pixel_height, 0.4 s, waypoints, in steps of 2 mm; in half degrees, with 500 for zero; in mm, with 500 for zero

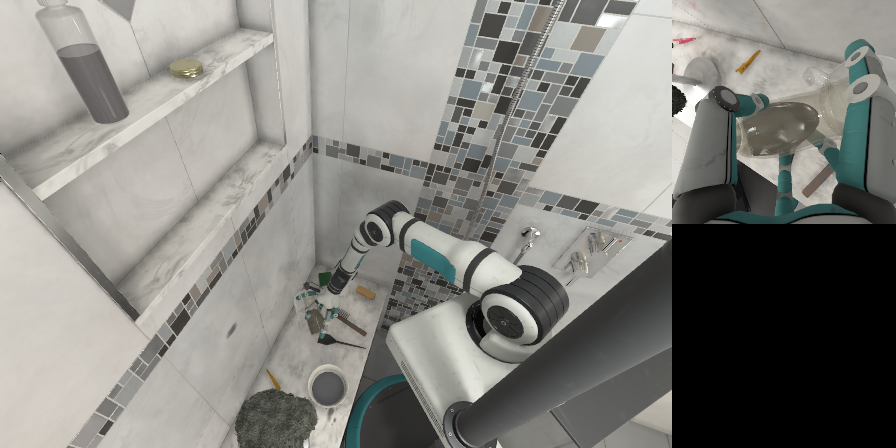R -44 1216 620, -45 84 -31, 71 55 45, 67, tips 0 -41 146, 97 -31 141, 22 32 146, -24 36 146, -89 -29 145. Camera 1400, 2 74 68, 100 -3 0

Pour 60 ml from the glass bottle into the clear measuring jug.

R315316087483501494485t499526489i494501504m497484495r514474489l500500500
